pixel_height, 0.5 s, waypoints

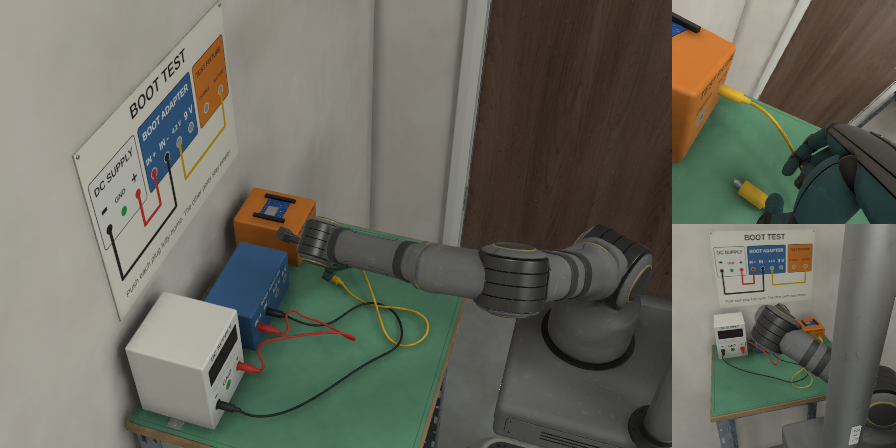R -7 1030 1011, -18 97 15, 65 1 76, 12, tips 14 22 90, 14 56 91, 5 37 62. Base. Camera 1061, -1 67 74, 100 1 0

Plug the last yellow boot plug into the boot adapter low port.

R334275013499498499499t500500500i500499500m500500500 B500500500
